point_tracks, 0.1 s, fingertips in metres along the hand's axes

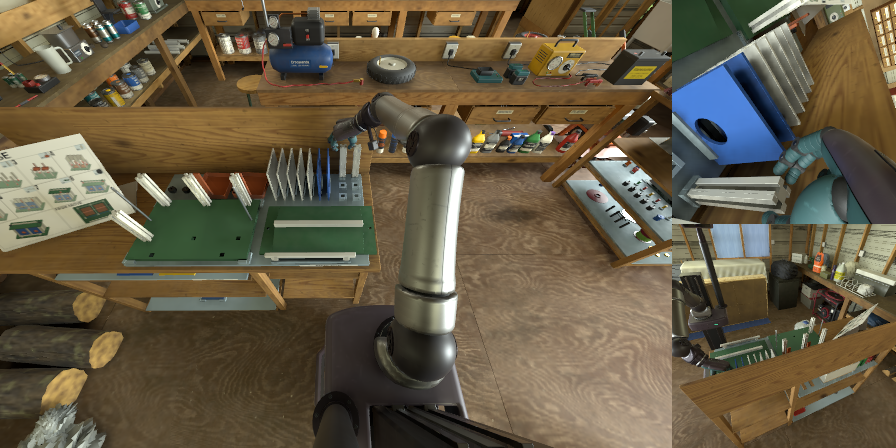R 26 -297 860, 0 15 99, -100 0 0, 35, tips 15 21 125, 24 72 125, 6 72 125, -10 40 66, -21 39 60. Base. Head 0 56. Camera 724, 0 -56 -83
0: (343.0, 127.7, 0.741)
1: (349.0, 145.6, 0.860)
2: (334.6, 145.7, 0.860)
3 thumb: (0.015, 0.021, 0.125)
4 index: (0.024, 0.072, 0.125)
5 middle: (0.006, 0.072, 0.125)
6 ring: (-0.010, 0.040, 0.066)
7 little: (-0.021, 0.039, 0.060)
base: (0.000, 0.000, 0.000)
head: (0.000, 0.977)

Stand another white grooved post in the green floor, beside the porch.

0: (342.9, 130.6, 0.750)
1: (349.0, 148.0, 0.869)
2: (334.6, 148.0, 0.869)
3 thumb: (0.015, 0.021, 0.124)
7 little: (-0.021, 0.039, 0.059)
